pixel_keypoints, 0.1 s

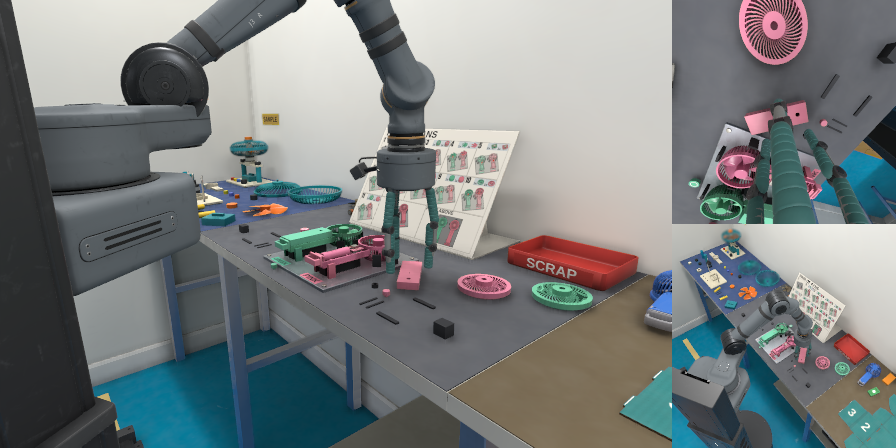R 126 65 792, 3 96 27, 27 26 -93, 69. Base. Camera 319, -3 -96 -26

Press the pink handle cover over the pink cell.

R568457500 B500500500
